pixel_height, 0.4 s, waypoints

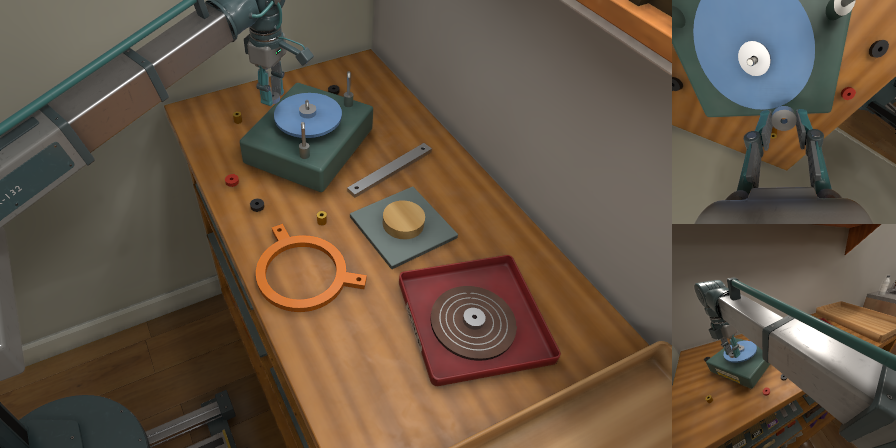R -146 763 1060, 0 100 0, -48 -1 -88, 31. Base. Camera 916, -1 75 66, 100 1 0

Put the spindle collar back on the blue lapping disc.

R305088166500500500469 B500500500
